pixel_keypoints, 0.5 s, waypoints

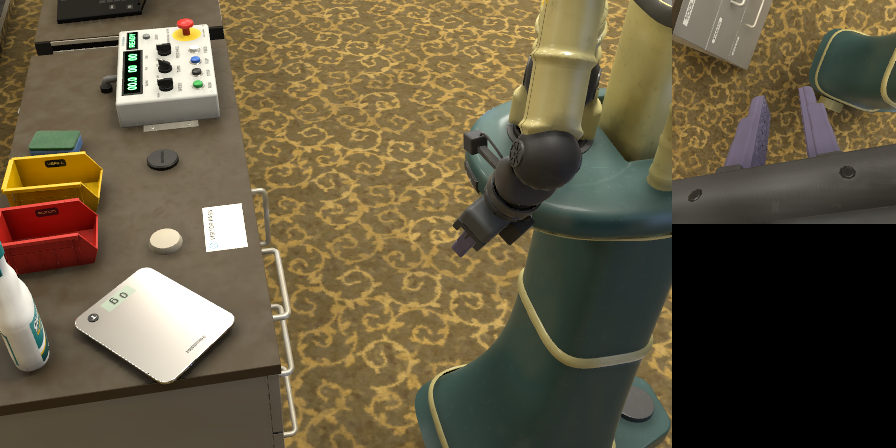R 185 23 1080, -24 44 86, 71 -52 47, 26. Camera 975, 0 -75 -66

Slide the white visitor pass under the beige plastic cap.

R568408590550520555577507550
